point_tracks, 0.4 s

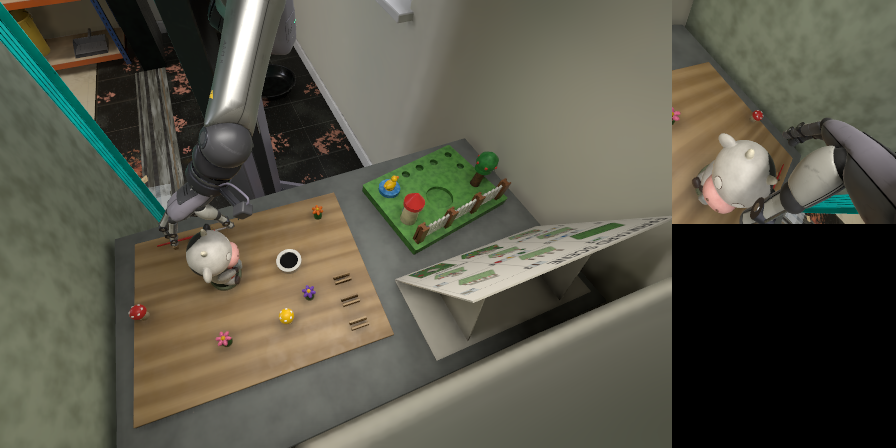R -243 14 565, 0 53 85, -95 26 -17, 81, tips 13 -10 103, 20 89 104, 5 89 105, -8 34 55. Base. Camera 702, 1 -54 -84
0: (171.7, 189.7, 0.463)
1: (228.9, 223.4, 0.573)
2: (172.2, 237.9, 0.556)
3: (0.013, -0.010, 0.103)
4: (0.020, 0.089, 0.104)
5: (0.005, 0.089, 0.105)
6: (-0.008, 0.034, 0.055)
base: (0.000, 0.000, 0.000)

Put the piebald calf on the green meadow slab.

0: (165.4, 196.1, 0.470)
1: (222.9, 230.2, 0.578)
2: (166.3, 241.3, 0.564)
3: (0.013, -0.011, 0.104)
4: (0.020, 0.090, 0.105)
